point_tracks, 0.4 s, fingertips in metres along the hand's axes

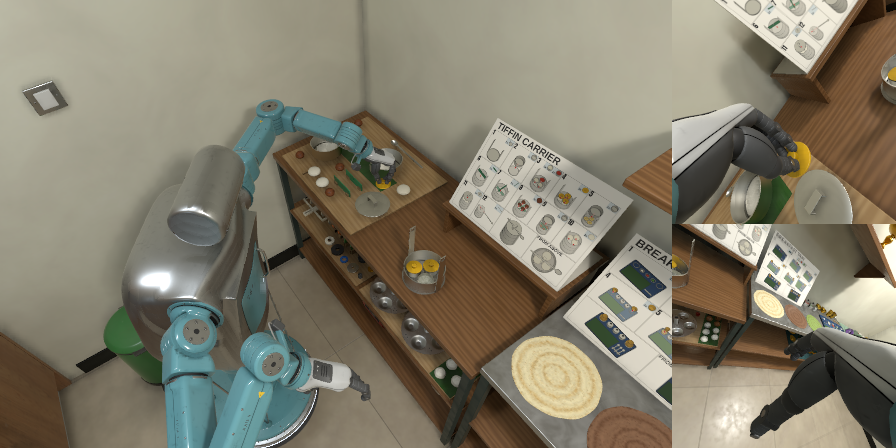R -1 342 892, 9 65 75, 99 -2 -10, 96, tips 15 -12 123, 21 106 124, 4 106 125. L 159 -149 1453, 9 65 75, -97 22 -8, 7, tips 14 -33 125, 24 -55 126, 6 -55 126. Base. Camera 1947, -9 -65 -75
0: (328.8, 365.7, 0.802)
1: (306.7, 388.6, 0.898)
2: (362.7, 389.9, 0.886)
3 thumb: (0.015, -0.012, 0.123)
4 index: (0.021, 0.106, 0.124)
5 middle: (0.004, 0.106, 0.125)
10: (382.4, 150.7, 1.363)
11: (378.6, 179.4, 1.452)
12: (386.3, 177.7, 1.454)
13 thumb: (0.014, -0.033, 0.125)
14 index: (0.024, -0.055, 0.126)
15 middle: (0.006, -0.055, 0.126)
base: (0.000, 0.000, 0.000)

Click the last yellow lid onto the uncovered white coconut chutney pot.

0: (329.0, 365.8, 0.802)
1: (306.8, 388.6, 0.898)
2: (362.8, 390.0, 0.886)
10: (395.9, 165.6, 1.287)
11: (392.2, 194.5, 1.377)
12: (398.3, 193.2, 1.378)
13 thumb: (0.016, -0.048, 0.121)
14 index: (0.023, -0.049, 0.124)
15 middle: (0.006, -0.049, 0.123)
